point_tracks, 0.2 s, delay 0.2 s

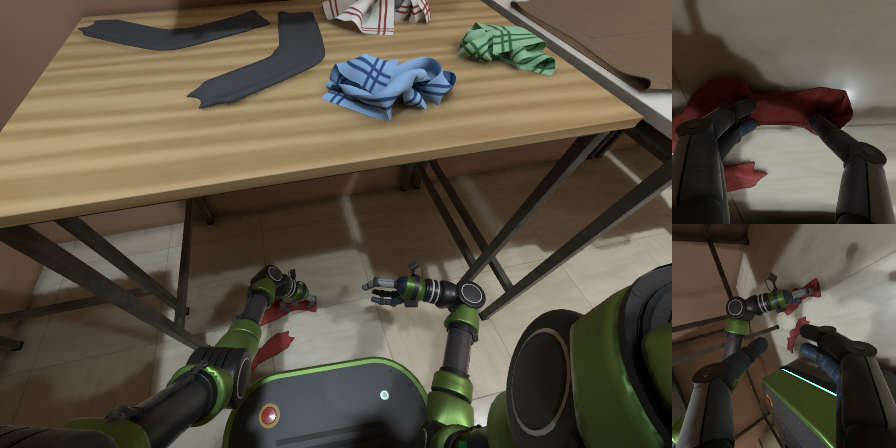R 101 187 801, -80 18 57, 56 58 59, 34, tips 0 -26 145, 12 25 147, -12 25 147. L -136 294 1048, 0 58 81, 100 -7 5, 57, tips 0 36 145, 12 -38 146, -12 -38 147. Base. Head -9 54. Camera 1043, 0 -58 -81
0: (412.6, 288.1, 0.732)
1: (366.5, 286.2, 0.785)
2: (375.9, 294.7, 0.817)
3: (0.000, -0.026, 0.145)
4: (0.012, 0.025, 0.147)
5: (-0.012, 0.025, 0.147)
10: (293.8, 291.2, 0.951)
11: (308.2, 303.2, 1.050)
12: (287.0, 305.0, 1.046)
13: (0.000, 0.036, 0.145)
14: (0.012, -0.038, 0.146)
15: (-0.012, -0.038, 0.147)
base: (0.000, 0.000, 0.000)
head: (-0.152, 0.951)

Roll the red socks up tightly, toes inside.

0: (412.5, 288.1, 0.732)
1: (366.5, 286.1, 0.785)
2: (375.9, 294.7, 0.817)
10: (296.0, 291.6, 0.952)
11: (314.6, 303.2, 1.052)
12: (284.9, 305.8, 1.047)
13: (0.000, 0.058, 0.145)
14: (0.012, -0.051, 0.146)
15: (-0.012, -0.052, 0.146)
head: (-0.152, 0.949)
